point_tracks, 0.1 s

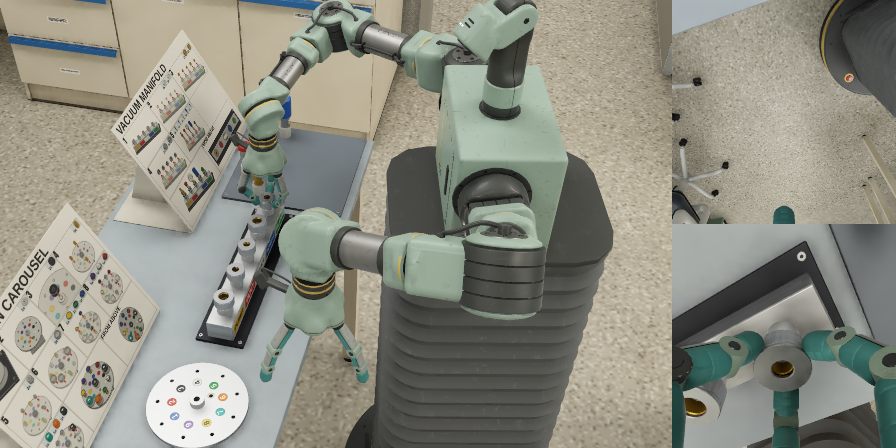R -153 -58 1895, -1 73 68, 95 -20 23, 30, tips 0 -23 146, 19 10 145, -20 14 146. L -32 195 1300, -1 73 68, 0 -68 73, 142, tips 0 82 147, 71 -41 147, -71 -41 147. Base. Camera 2190, 1 -73 -68
0: (263.1, 153.8, 1.814)
1: (254.8, 198.9, 1.889)
2: (276.9, 194.4, 1.901)
3: (0.000, -0.023, 0.146)
4: (0.019, 0.010, 0.145)
5: (-0.020, 0.014, 0.146)
10: (313.2, 298.1, 1.218)
11: (315.0, 310.8, 1.359)
12: (312.7, 395.5, 1.240)
13: (0.000, 0.082, 0.147)
14: (0.071, -0.041, 0.147)
15: (-0.071, -0.041, 0.147)
base: (0.000, 0.000, 0.000)

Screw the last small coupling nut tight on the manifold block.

0: (263.1, 154.0, 1.812)
1: (258.5, 195.0, 1.898)
2: (273.3, 198.7, 1.889)
3: (0.000, -0.005, 0.138)
4: (-0.003, 0.001, 0.133)
5: (0.002, -0.006, 0.132)
10: (313.3, 298.5, 1.218)
11: (315.1, 311.2, 1.359)
12: (312.8, 396.0, 1.240)
